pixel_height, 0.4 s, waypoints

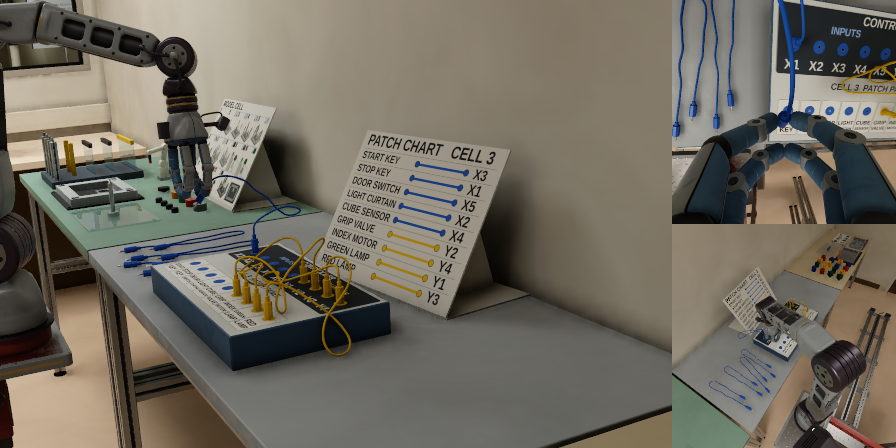R -294 320 1666, 5 99 -15, 52 -15 -84, 9, tips 18 -12 147, 18 13 147, -18 7 146, -18 -6 146. Base. Camera 510, -1 23 97, 100 6 0

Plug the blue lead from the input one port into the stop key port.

R193202177518506469491t501506498i499491497m500493497r500507497 B500500500
